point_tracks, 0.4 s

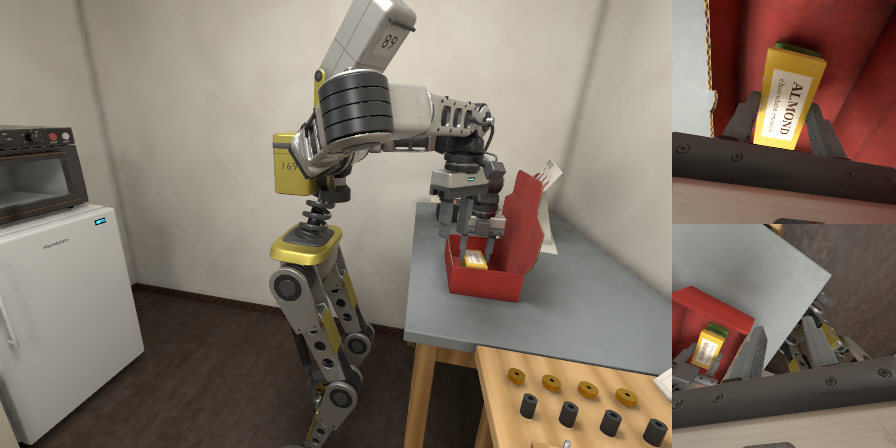R 238 11 648, -2 95 32, -87 14 -47, 41. L 378 89 875, -2 95 32, 97 10 -23, 51. Base. Camera 418, 2 -95 -32
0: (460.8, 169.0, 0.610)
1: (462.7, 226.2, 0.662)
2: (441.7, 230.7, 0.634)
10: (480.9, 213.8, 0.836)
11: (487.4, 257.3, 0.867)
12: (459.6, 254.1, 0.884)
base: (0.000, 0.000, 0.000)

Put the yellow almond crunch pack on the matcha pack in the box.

0: (460.8, 169.0, 0.609)
1: (462.7, 226.1, 0.662)
2: (441.6, 230.7, 0.634)
10: (479.7, 222.2, 0.845)
11: (489.8, 265.5, 0.874)
12: (455.8, 261.4, 0.894)
